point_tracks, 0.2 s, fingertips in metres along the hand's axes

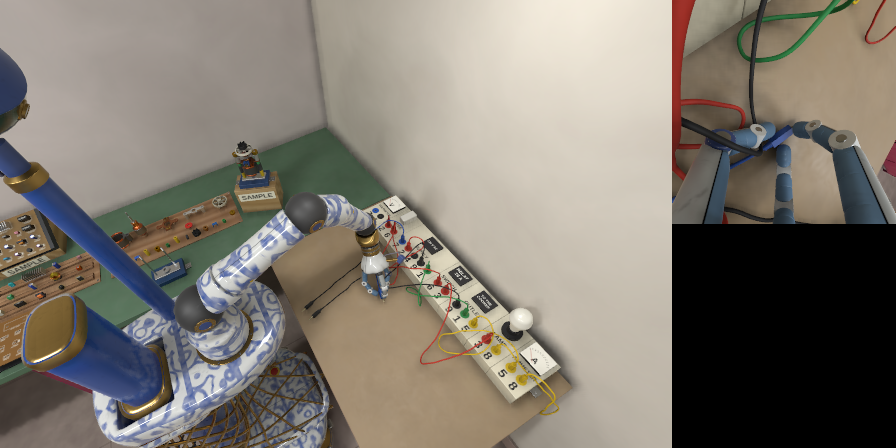R 153 228 1142, 26 91 32, -70 40 -59, 24, tips 0 -20 146, 17 10 147, -17 10 147. Base. Camera 1052, -10 -64 -76
0: (372.5, 259.4, 1.103)
1: (384.3, 287.2, 1.155)
2: (376.3, 294.0, 1.129)
3 thumb: (0.000, -0.020, 0.146)
4 index: (0.017, 0.010, 0.147)
5 middle: (-0.017, 0.010, 0.147)
base: (0.000, 0.000, 0.000)

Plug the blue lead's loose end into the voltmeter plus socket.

0: (370.8, 254.4, 1.103)
1: (383.3, 283.2, 1.150)
2: (375.0, 289.8, 1.123)
3 thumb: (0.000, -0.020, 0.147)
4 index: (0.017, 0.010, 0.146)
